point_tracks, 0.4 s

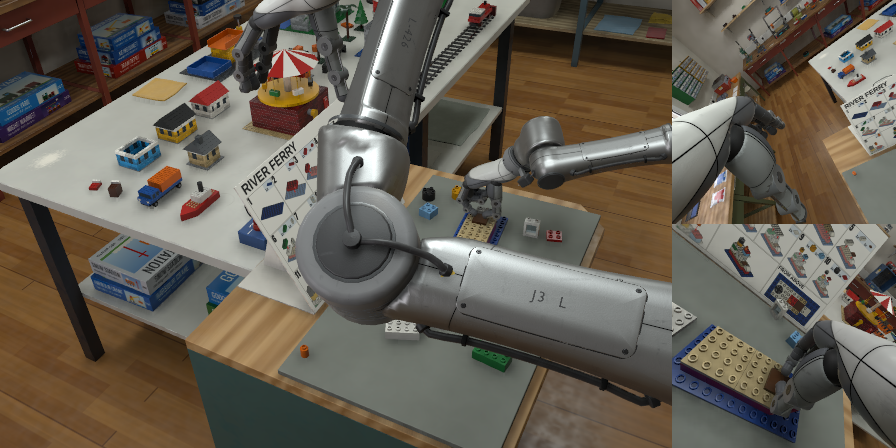R 317 -19 1491, 7 80 60, -88 -24 41, 2, tips 18 38 121, 19 64 123, 7 47 75, -11 44 68. L -43 -174 830, 7 80 60, 90 21 -37, 104, tips 9 10 133, 25 -112 135, 6 -113 135, -11 -113 131. Base. Camera 957, -6 -80 -60
0: (482.8, 168.5, 1.418)
1: (484.1, 215.7, 1.486)
2: (474.5, 213.4, 1.495)
3: (0.018, 0.038, 0.121)
4: (0.019, 0.064, 0.123)
5: (0.007, 0.047, 0.075)
6: (-0.011, 0.044, 0.068)
10: (289.3, -17.9, 0.759)
11: (345.6, 87.8, 0.807)
12: (256.1, 74.9, 0.854)
13: (0.009, 0.010, 0.133)
14: (0.025, -0.112, 0.135)
15: (0.006, -0.113, 0.135)
16: (-0.011, -0.113, 0.131)
base: (0.000, 0.000, 0.000)

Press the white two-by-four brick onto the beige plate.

0: (483.3, 167.8, 1.416)
1: (486.1, 215.5, 1.483)
2: (473.3, 212.4, 1.494)
3: (0.017, 0.032, 0.122)
4: (0.019, 0.068, 0.123)
5: (0.006, 0.047, 0.080)
6: (-0.011, 0.044, 0.072)
10: (290.1, -17.9, 0.756)
11: (346.5, 88.1, 0.805)
12: (256.7, 75.0, 0.851)
base: (0.000, 0.000, -0.001)
